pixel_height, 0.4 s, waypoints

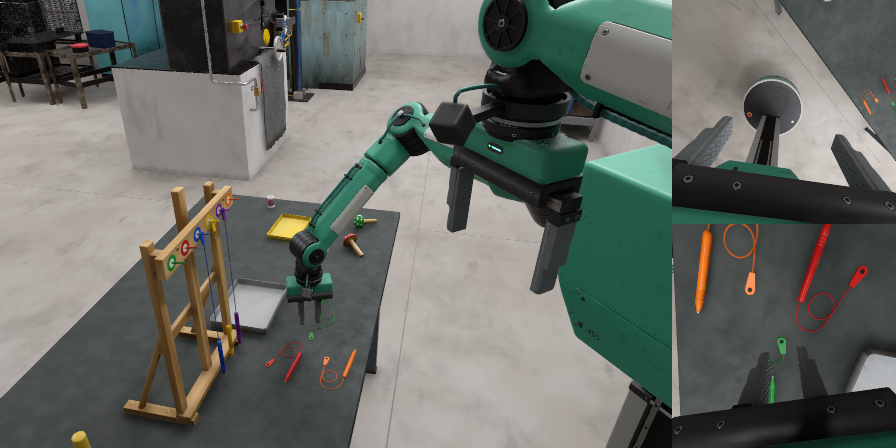R -62 839 984, 0 100 -1, -99 0 -17, 28. L 159 261 414, 0 100 0, -45 0 89, 110. Camera 914, 0 50 87, 100 -1 0

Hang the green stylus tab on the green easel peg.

R309318072500503499500 L496246653500500500500
